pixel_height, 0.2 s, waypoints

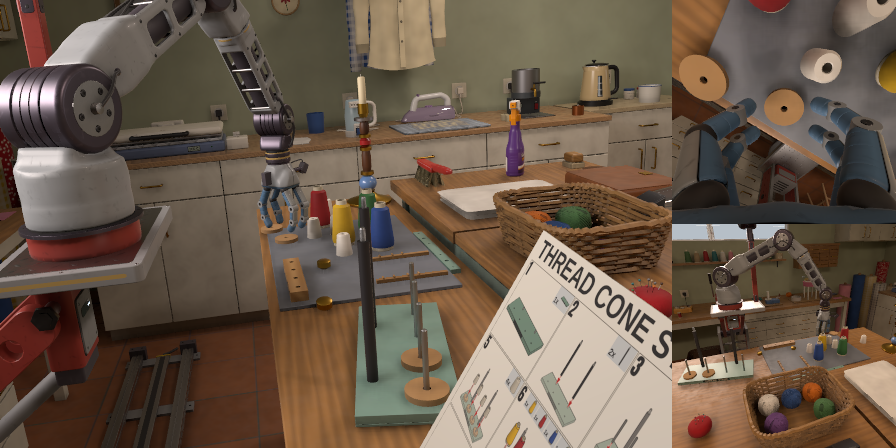R -158 403 1482, 0 100 0, 74 0 -67, 60, tips 19 -38 147, 18 38 146, -18 38 147, -18 -38 146. Base. Camera 458, -2 27 96, 100 8 0

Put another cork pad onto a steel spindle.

R284222052500500500501i500501500m500500500r500500500 B500500500
